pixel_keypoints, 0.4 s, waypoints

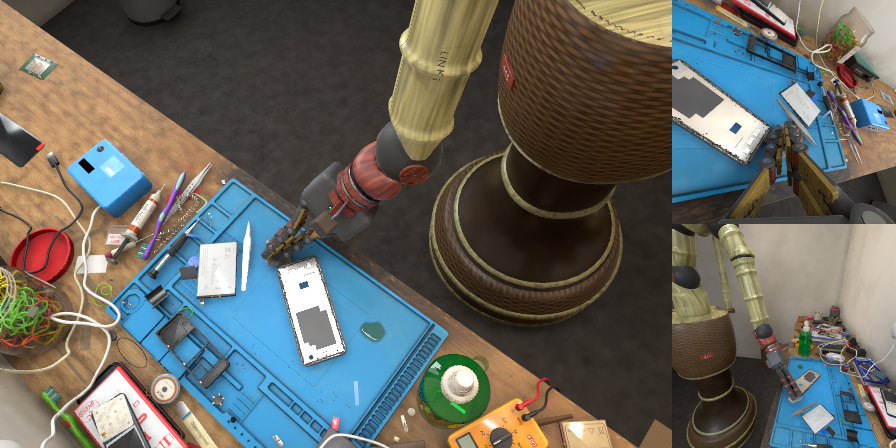R -90 39 757, -64 46 61, -68 -72 -17, 2. Camera 1475, -10 -43 -90

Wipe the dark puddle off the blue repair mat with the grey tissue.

R487465451444532456431514455
